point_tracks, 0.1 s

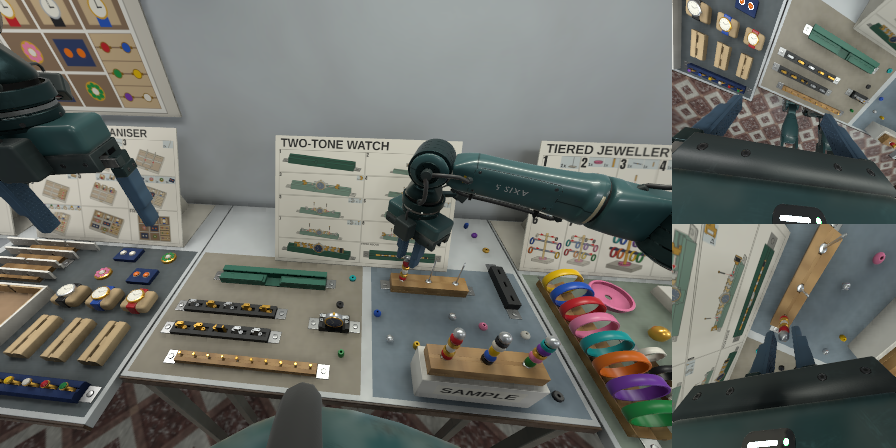R 148 67 535, 0 77 64, 59 52 -62, 23. L -300 -8 328, 0 76 65, 99 -7 9, 110. Base. Camera 494, 0 -77 -64
0: (419.3, 208.7, 0.458)
1: (399.4, 249.5, 0.548)
2: (415.2, 262.0, 0.521)
10: (23.8, 119.9, 0.251)
11: (151.5, 213.5, 0.334)
12: (40.4, 220.5, 0.323)
base: (0.000, 0.000, 0.000)

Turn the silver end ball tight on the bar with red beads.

0: (419.5, 208.6, 0.458)
1: (397.3, 251.8, 0.543)
2: (417.6, 259.4, 0.527)
10: (23.7, 119.8, 0.251)
11: (151.4, 213.4, 0.334)
12: (40.3, 220.5, 0.322)
